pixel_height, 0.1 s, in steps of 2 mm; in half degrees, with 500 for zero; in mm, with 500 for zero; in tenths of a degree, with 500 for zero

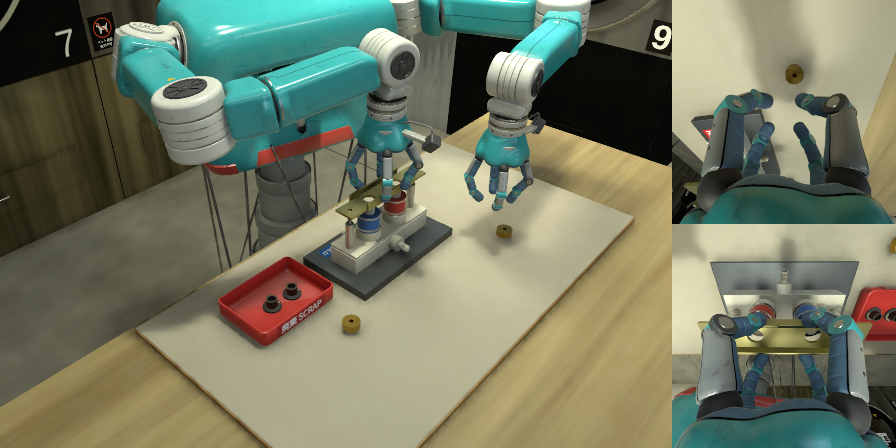R 74 550 876, 0 100 0, -100 0 -3, 56, tips 0 -33 123, 33 0 123, 0 36 123, -36 0 123. L 270 597 911, 0 100 0, 99 0 -10, 37, tips 0 25 123, 25 0 123, 0 -25 123, -25 0 123. Base. Camera 1477, 0 58 81, 100 1 0

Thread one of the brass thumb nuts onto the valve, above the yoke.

R382183464500500500485t500512497i481500493m500478493r521500494 L505209424500477500502t500501500i501500500m500499500r499500500 B500500500
